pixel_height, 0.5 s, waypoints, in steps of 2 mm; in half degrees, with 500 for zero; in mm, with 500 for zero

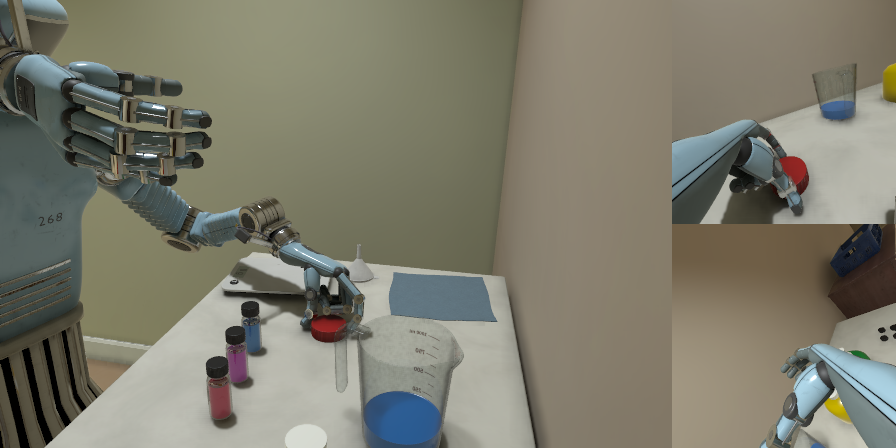R -148 49 484, 89 10 44, 42 20 -89, 108, tips 16 23 126, 25 155 127, 7 155 127, -11 156 122, -28 156 103. L -11 453 791, -8 91 -42, -94 7 32, 38, tips 17 -46 128, 16 -132 127, 7 -70 82, -9 -63 72, -20 -61 63. Camera 1224, 0 32 95, 100 0 0

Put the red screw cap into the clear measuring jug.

R178105588 L328321386500500500480t500495500i500507500m500501496r500501496l501500496
